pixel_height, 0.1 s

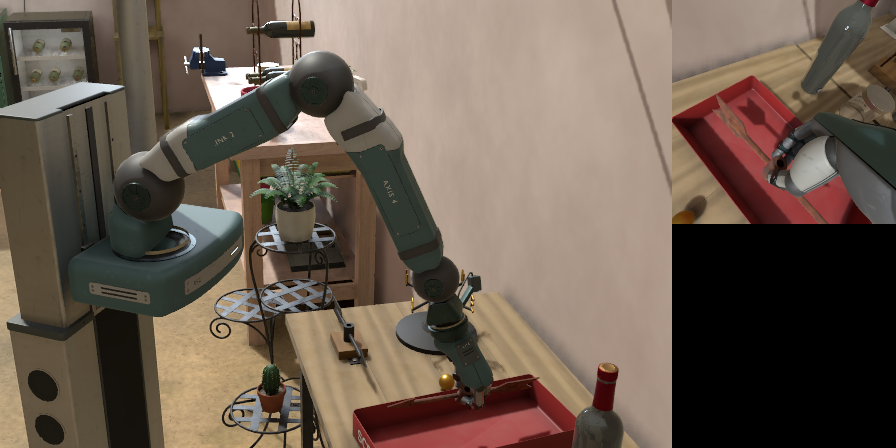R 228 797 1195, -2 87 49, 51 43 -74, 14, tips 15 32 124, 24 60 126, 6 60 125. Base. Camera 897, 0 38 93, 100 0 0

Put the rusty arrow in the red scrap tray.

R465393092500500500487t503527490i497485495m499487494 B500500500
